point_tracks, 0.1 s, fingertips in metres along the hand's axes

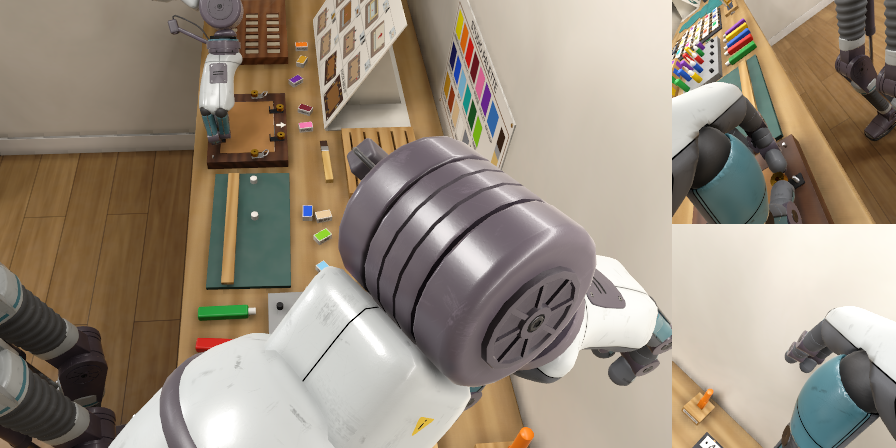R 147 114 497, -4 64 76, 94 -24 25, 119, tips 21 -14 152, 30 130 154, 6 130 155. L -243 -186 1389, -3 66 75, -7 -75 65, 2, tips 25 -41 133, 27 -72 135, 9 -54 85. Base. Camera 988, 4 -64 -76
0: (584.4, 283.7, 0.405)
1: (448.3, 404.6, 0.480)
2: (610.3, 349.9, 0.514)
3 thumb: (0.021, -0.014, 0.152)
4 index: (0.030, 0.130, 0.154)
5 middle: (0.006, 0.130, 0.155)
10: (212.3, 87.1, 1.298)
11: (218.5, 130.3, 1.396)
12: (218.1, 137.3, 1.382)
13 thumb: (0.025, -0.041, 0.133)
14 index: (0.027, -0.072, 0.135)
15 middle: (0.009, -0.054, 0.085)
base: (0.000, 0.000, 0.000)

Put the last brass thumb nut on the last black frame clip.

0: (584.2, 283.5, 0.405)
1: (448.1, 404.5, 0.480)
2: (610.2, 349.8, 0.514)
10: (207.8, 88.8, 1.299)
11: (214.4, 132.2, 1.396)
12: (214.0, 138.6, 1.383)
13 thumb: (0.025, -0.043, 0.132)
14 index: (0.027, -0.070, 0.134)
